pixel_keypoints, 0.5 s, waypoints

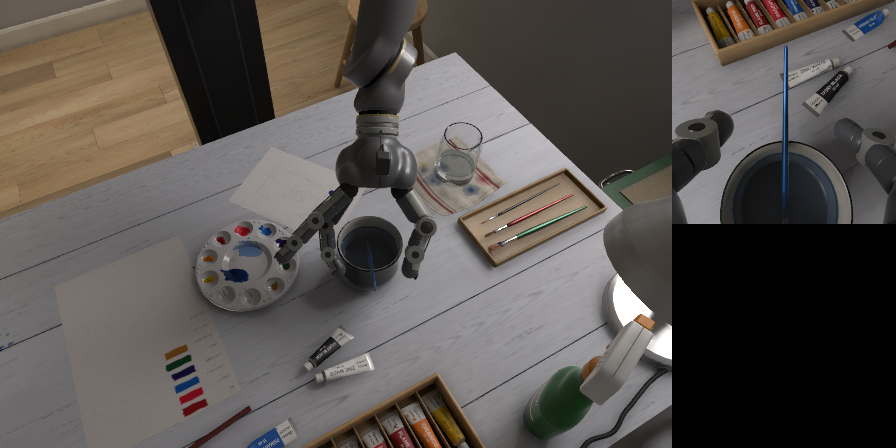R 53 55 682, -2 100 9, -100 -3 5, 79, tips 0 -52 176, 30 124 157, 0 50 178, -30 124 157. Camera 692, -2 -56 -83

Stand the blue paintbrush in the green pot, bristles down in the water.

R540389492574518492501515493t500499500i500500500m500501500r500499501
